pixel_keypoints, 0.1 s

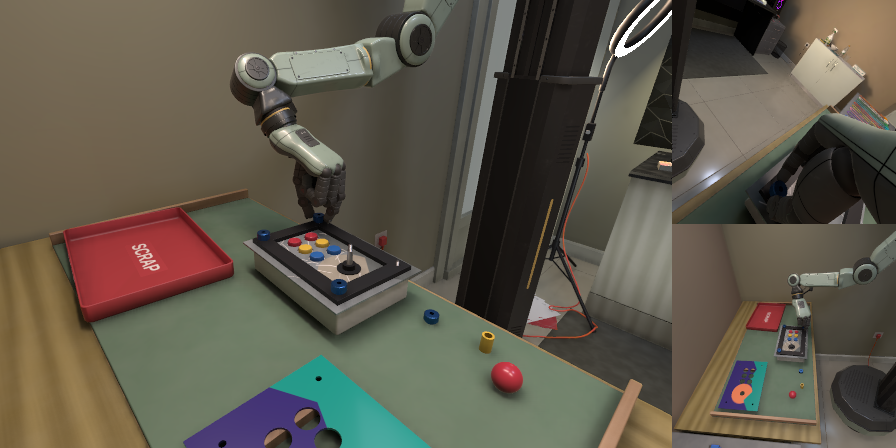R -32 -23 712, -2 91 41, 89 21 -41, 9, tips 19 36 148, 21 75 150, 8 54 76, -13 52 68. Base. Camera 1166, 3 -91 -41

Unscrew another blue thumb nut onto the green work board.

R483388501477478508489485494t500498500i499502500m500500500r500500500 B500500500
